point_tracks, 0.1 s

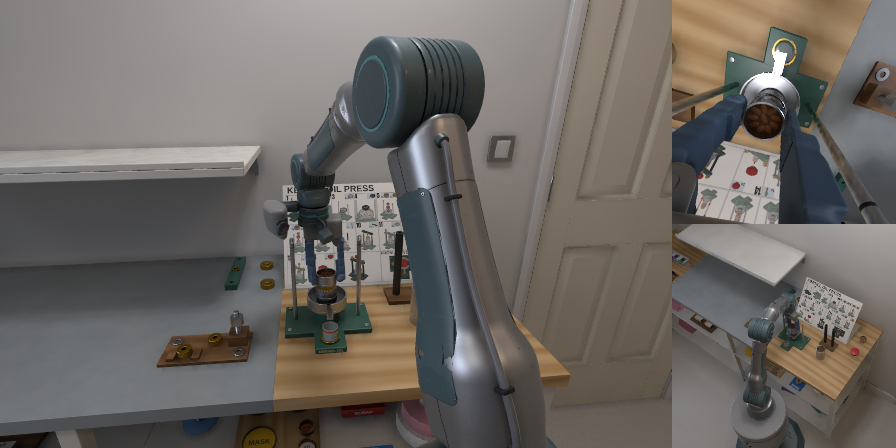R -46 123 805, 1 94 35, -100 4 -8, 46. Base. Camera 515, -1 -94 -35
0: (313.4, 227.9, 0.762)
1: (329.5, 275.7, 0.807)
2: (300.7, 277.4, 0.802)
base: (0.000, 0.000, 0.000)

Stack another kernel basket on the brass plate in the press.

0: (313.5, 228.4, 0.763)
1: (331.8, 276.1, 0.808)
2: (298.7, 278.0, 0.802)
